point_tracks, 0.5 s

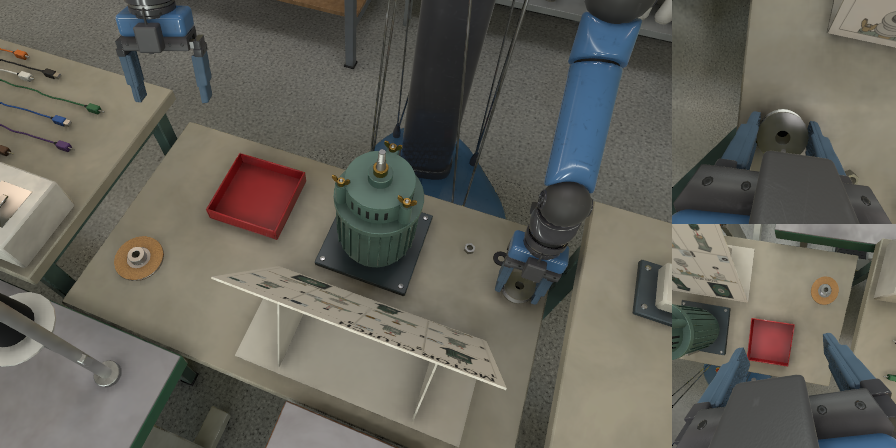R -254 -206 780, 1 77 64, -100 -2 4, 94. L 346 123 953, -8 70 71, -92 -32 21, 57. Base. Camera 914, -3 -50 -86
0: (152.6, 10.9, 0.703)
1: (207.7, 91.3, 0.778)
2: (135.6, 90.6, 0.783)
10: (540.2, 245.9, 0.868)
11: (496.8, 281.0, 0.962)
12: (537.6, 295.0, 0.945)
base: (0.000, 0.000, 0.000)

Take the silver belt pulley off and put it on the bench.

0: (152.7, 10.6, 0.703)
1: (207.8, 91.1, 0.778)
2: (135.7, 90.4, 0.783)
10: (539.1, 246.6, 0.872)
11: (498.6, 282.3, 0.965)
12: (534.0, 294.6, 0.950)
